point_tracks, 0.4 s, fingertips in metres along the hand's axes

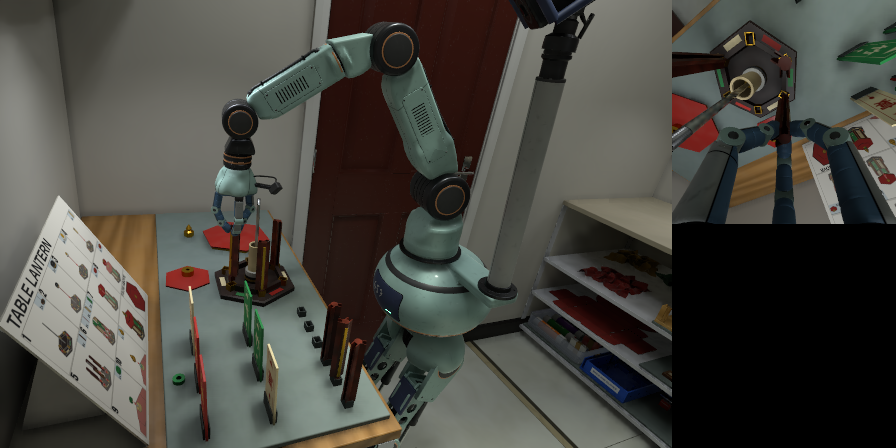R -236 9 975, -14 91 40, -61 24 -76, 9, tips 0 -11 146, 11 7 145, -11 7 146. Base. Camera 626, 13 -91 -40
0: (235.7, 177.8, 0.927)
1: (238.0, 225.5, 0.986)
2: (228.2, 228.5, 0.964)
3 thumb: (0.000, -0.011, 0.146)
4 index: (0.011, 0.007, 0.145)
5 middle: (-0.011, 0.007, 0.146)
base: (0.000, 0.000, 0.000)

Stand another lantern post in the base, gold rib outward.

0: (235.4, 182.3, 0.929)
1: (236.3, 229.5, 0.986)
2: (229.5, 231.8, 0.971)
3 thumb: (0.000, 0.006, 0.136)
4 index: (-0.008, -0.006, 0.132)
5 middle: (0.008, -0.008, 0.132)
